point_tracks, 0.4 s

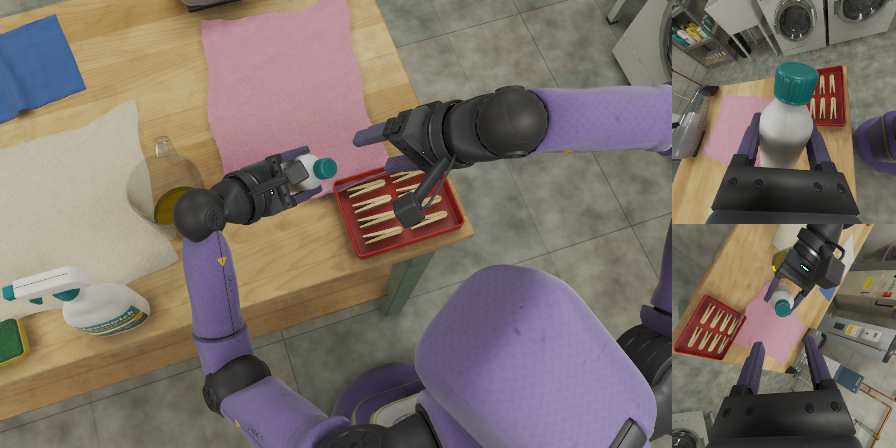R 51 -85 684, -64 6 77, -69 -48 -54, 46. L -42 -73 810, 67 -35 65, 31 93 18, 45. Camera 994, 0 -33 -94
0: (460.8, 132.6, 0.591)
1: (396.5, 165.6, 0.701)
2: (360.0, 134.6, 0.666)
10: (237.5, 198.4, 0.732)
11: (312.5, 192.8, 0.816)
12: (297.4, 148.1, 0.804)

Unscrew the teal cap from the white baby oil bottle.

0: (418.9, 148.7, 0.621)
1: (365.2, 179.4, 0.731)
2: (332.9, 141.7, 0.702)
10: (236.1, 196.8, 0.728)
11: (309.8, 187.6, 0.812)
12: (297.0, 149.3, 0.801)
